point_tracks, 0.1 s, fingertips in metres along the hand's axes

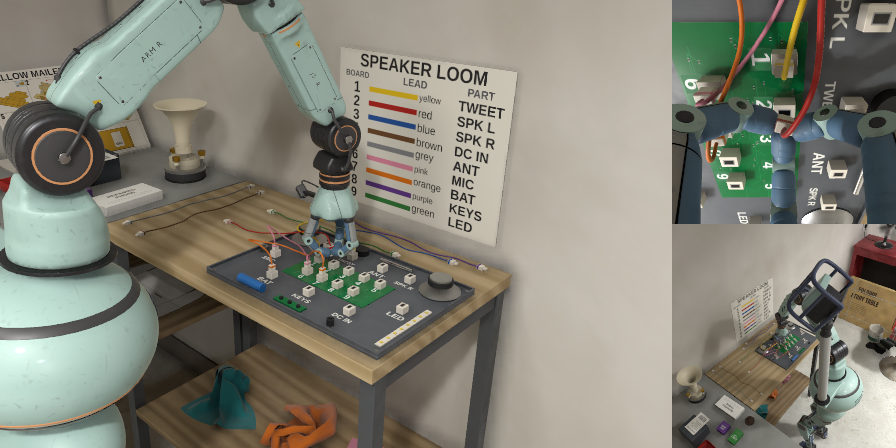R -5 63 1301, -2 92 39, 95 -11 29, 3, tips 0 -13 133, 6 9 132, -4 2 130. Base. Camera 603, 2 -92 -39
0: (333.3, 198.4, 1.254)
1: (327.0, 254.7, 1.298)
2: (337.8, 253.3, 1.304)
3 thumb: (0.000, -0.013, 0.133)
4 index: (0.006, 0.009, 0.132)
5 middle: (-0.004, 0.002, 0.130)
base: (0.000, 0.000, 0.000)

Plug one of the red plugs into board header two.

0: (334.2, 198.6, 1.252)
1: (328.5, 254.9, 1.297)
2: (338.0, 253.7, 1.302)
3 thumb: (0.000, -0.008, 0.130)
4 index: (0.003, 0.001, 0.128)
5 middle: (-0.003, 0.002, 0.129)
